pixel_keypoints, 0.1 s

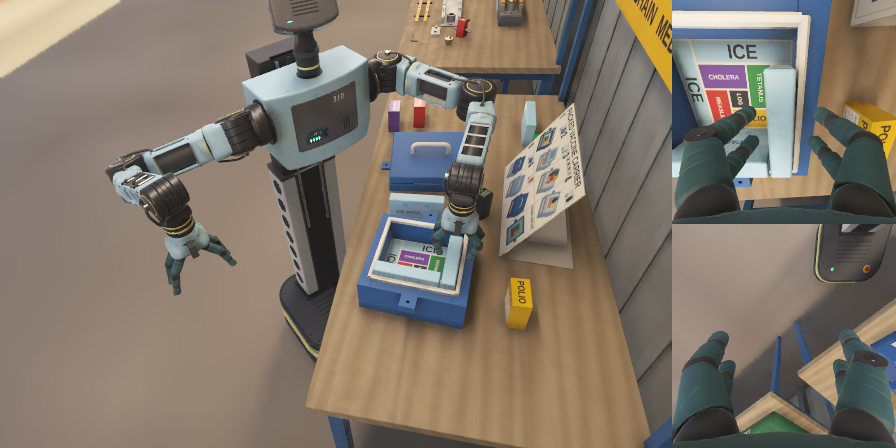R -299 103 981, 10 71 70, 83 -44 33, 112, tips 19 -66 131, 19 66 131, -19 66 131, -19 -66 131. L 301 60 1103, 10 71 70, 94 16 -29, 58, tips 19 38 131, 19 -37 132, -19 -37 132, -19 36 131. Base. Camera 991, -10 -71 -70

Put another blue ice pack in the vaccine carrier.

R348511500338587500393545500 L631452531643509529610501530t500501500i500498500m500499500r500502500 B500500500
